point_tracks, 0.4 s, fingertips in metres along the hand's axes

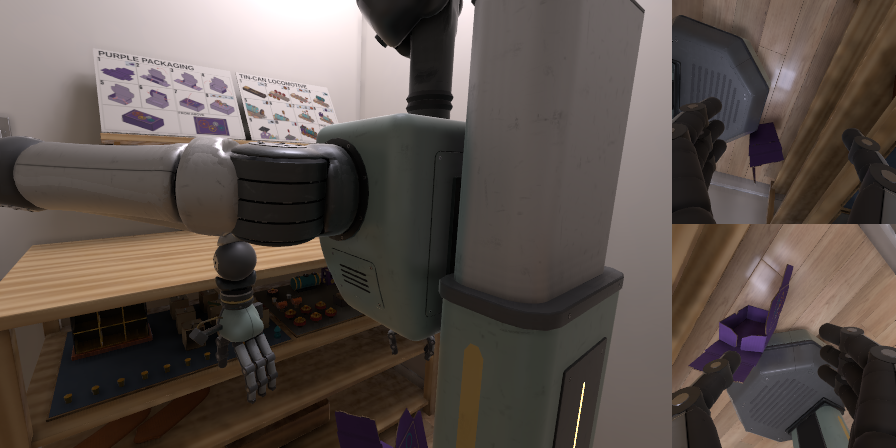R 229 379 981, 7 99 13, 97 -4 -23, 77, tips 0 -52 145, 23 41 146, 0 43 147, -23 41 147. L -189 297 648, 0 99 17, -77 -11 63, 116, tips 0 67 145, 23 -66 146, 0 -66 147, -23 -66 146. Base. Camera 1059, 1 -98 -18
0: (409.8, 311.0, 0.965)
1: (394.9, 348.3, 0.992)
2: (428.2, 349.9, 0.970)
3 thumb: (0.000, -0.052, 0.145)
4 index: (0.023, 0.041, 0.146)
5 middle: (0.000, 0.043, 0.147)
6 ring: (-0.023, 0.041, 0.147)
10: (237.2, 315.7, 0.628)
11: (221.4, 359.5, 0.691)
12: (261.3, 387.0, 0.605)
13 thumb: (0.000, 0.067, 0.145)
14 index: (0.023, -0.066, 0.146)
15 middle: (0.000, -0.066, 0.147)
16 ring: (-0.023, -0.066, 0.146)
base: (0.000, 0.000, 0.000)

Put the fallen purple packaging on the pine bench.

0: (393.1, 322.8, 0.942)
1: (385.0, 364.5, 0.949)
2: (408.5, 358.9, 0.964)
3 thumb: (0.000, -0.038, 0.145)
4 index: (0.023, 0.032, 0.146)
5 middle: (0.000, 0.033, 0.147)
6 ring: (-0.023, 0.032, 0.147)
10: (237.1, 315.8, 0.628)
11: (221.3, 359.6, 0.691)
12: (261.3, 387.2, 0.605)
13 thumb: (0.000, 0.067, 0.146)
15 middle: (0.000, -0.066, 0.146)
